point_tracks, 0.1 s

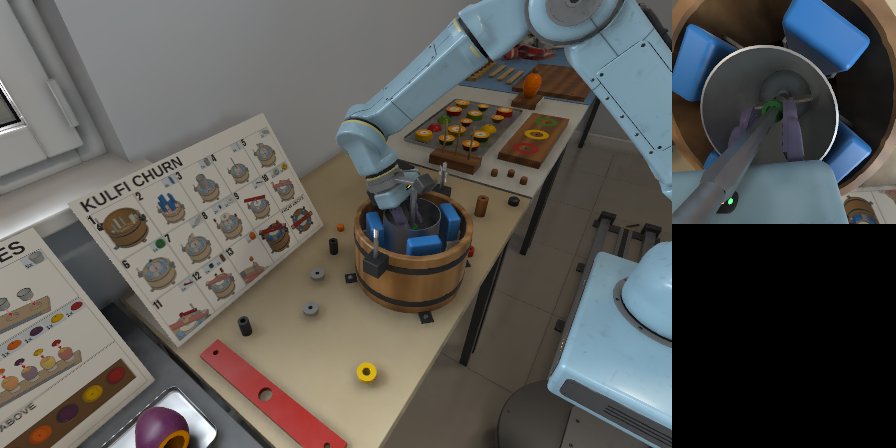R 135 6 686, 45 85 27, -62 51 -59, 31. Base. Camera 564, -6 -78 -62
0: (380.0, 169.6, 0.653)
1: (412.6, 219.3, 0.701)
2: (399.2, 233.1, 0.671)
base: (0.000, 0.000, 0.000)

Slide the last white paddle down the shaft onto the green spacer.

0: (379.8, 160.6, 0.641)
1: (413.0, 211.8, 0.688)
2: (399.4, 225.6, 0.658)
